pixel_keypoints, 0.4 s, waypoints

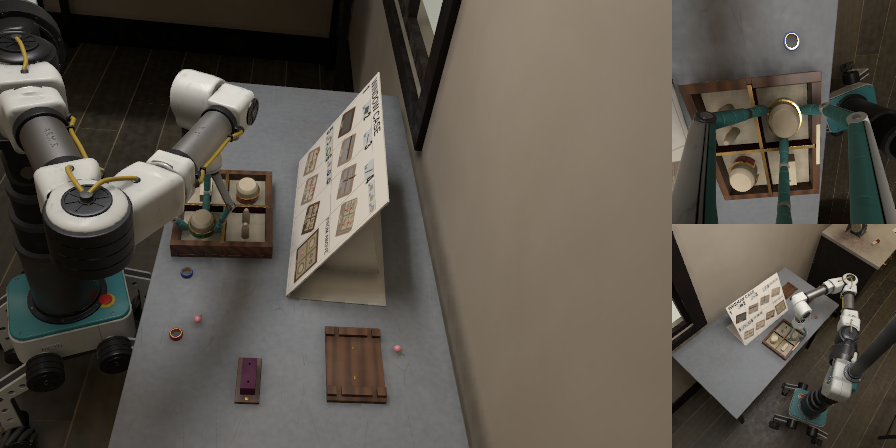R -269 -7 1208, -12 72 69, -85 -43 30, 59, tips 0 -35 199, 31 17 199, -31 18 199. Base. Camera 1707, 12 -72 -68

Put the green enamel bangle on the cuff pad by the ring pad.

R365421496383504495351477497t500499500i504503500m499501500 B500500500
